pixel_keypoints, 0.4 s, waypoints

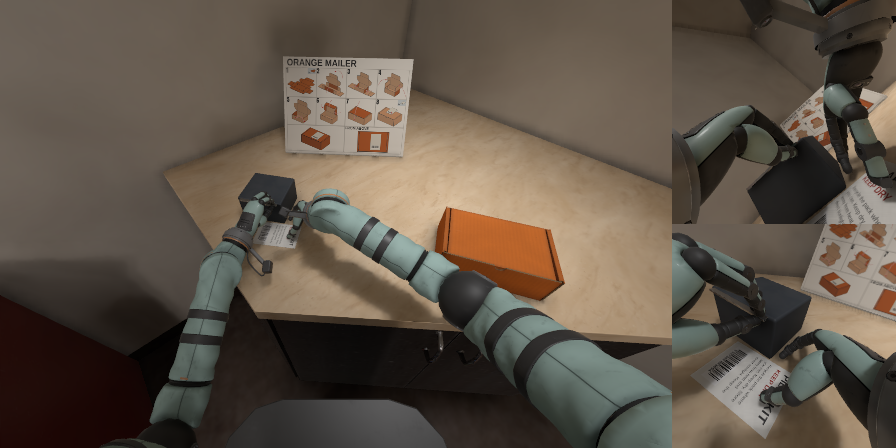R -118 6 688, -54 59 59, 0 -70 71, 76, tips 13 8 105, 17 70 105, 3 123 91. L -164 -45 653, 24 -29 93, -14 94 32, 0, tips 13 -35 104, 15 -46 104, 4 -48 105. Base. Head 0 45. Camera 532, 0 -67 -75

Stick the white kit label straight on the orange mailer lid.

R477458498452524494457483502t500500500i500500500m500499501 L405490486433478491434463487t505468480i502515493m500509495 B500500500
